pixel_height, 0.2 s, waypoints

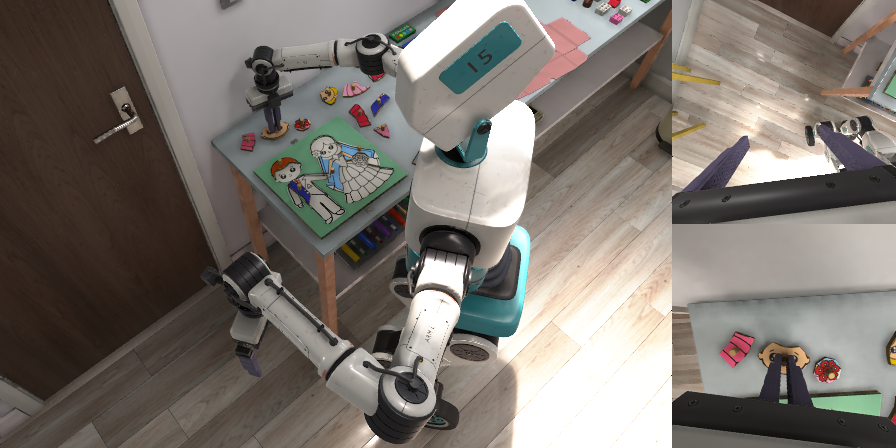R -216 1277 1188, 0 100 0, 87 0 48, 10. L -156 1038 410, 0 100 0, 28 0 96, 128. Base. Camera 1304, -2 84 54, 100 2 0

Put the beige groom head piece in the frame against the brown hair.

R273122047500500501490 L267337267 B500500500
